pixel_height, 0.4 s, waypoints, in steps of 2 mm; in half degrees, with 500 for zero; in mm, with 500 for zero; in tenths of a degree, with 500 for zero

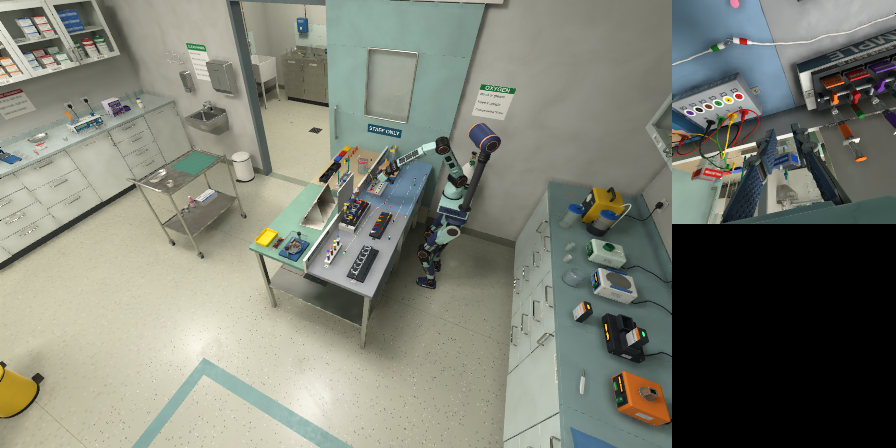R 283 1380 1909, -45 82 34, -53 7 -85, 28. Base. Camera 2427, -1 69 73, 100 2 0

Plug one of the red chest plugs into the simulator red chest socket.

R376187509503471457500 B500500500
